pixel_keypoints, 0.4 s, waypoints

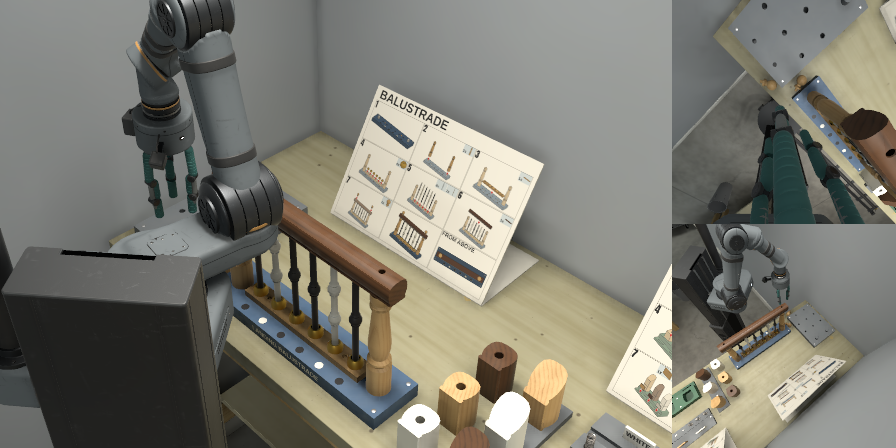R -294 -40 1633, -1 76 65, 72 -45 53, 53. Base. Camera 2083, -1 -78 -63

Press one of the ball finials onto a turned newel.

R333476571324558570354532568 B500500500
